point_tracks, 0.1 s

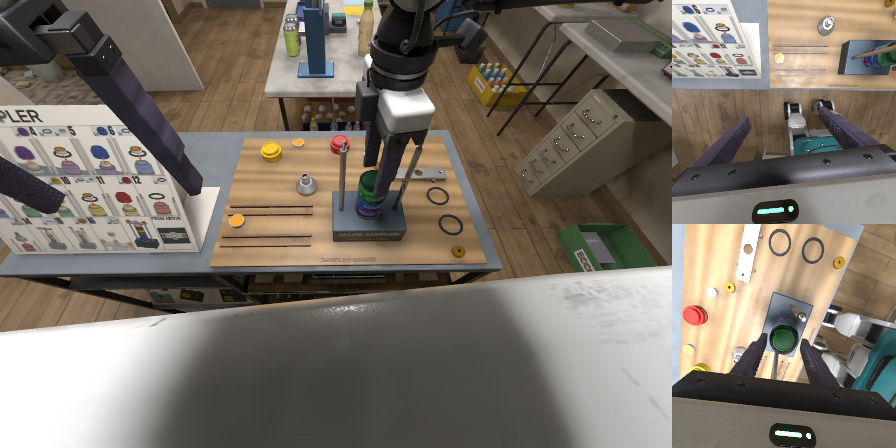R 72 -89 406, 0 50 87, 18 85 -49, 61. L -219 -36 226, 0 50 87, 99 -14 9, 128. Base. Head -6 60. Camera 486, 0 -50 -87
0: (388.1, 112.4, 0.302)
1: (368.8, 157.9, 0.425)
2: (380.9, 191.4, 0.386)
10: (-65.4, 48.0, 0.122)
11: (194.3, 178.3, 0.233)
12: (37.5, 197.2, 0.220)
base: (0.000, 0.000, 0.000)
head: (-0.101, 1.051)

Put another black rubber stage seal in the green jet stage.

0: (388.4, 111.4, 0.300)
1: (368.9, 157.3, 0.424)
2: (381.0, 190.9, 0.384)
